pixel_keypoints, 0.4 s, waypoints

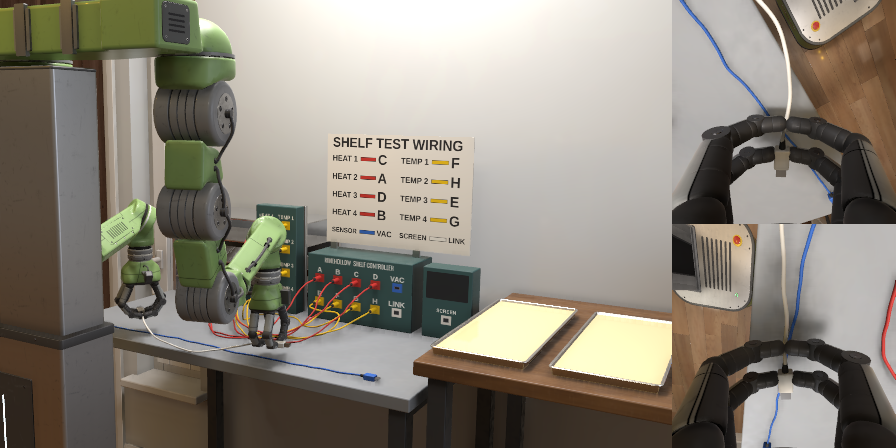R -150 277 1684, 2 99 14, 30 -14 94, 0, tips 19 -6 130, 18 8 131, -18 15 129, -18 -13 130. L -483 233 1864, -2 98 18, -90 6 -44, 0, tips 18 9 131, 18 -5 131, -18 -16 129, -18 12 130. Base. Camera 1351, 1 -99 -14

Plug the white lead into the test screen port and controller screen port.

R438581503440661502442657503t500508494i500485491m500488494r500512493 L320553484318624488326624483t500491494i500516490m500513494r500486492 B500500500
